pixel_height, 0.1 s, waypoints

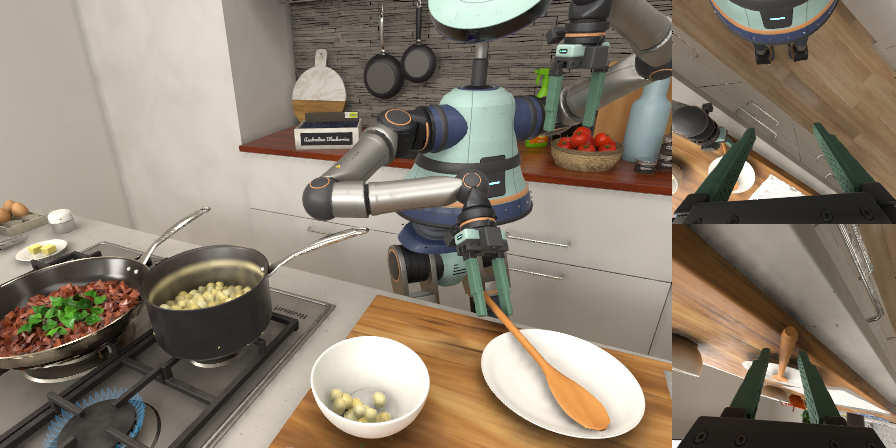R 247 438 591, 3 71 -71, 96 18 22, 38. L 437 176 812, 0 100 0, 96 0 29, 80. Camera 501, -2 41 91, 100 5 0

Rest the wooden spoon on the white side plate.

R493306066501500500506
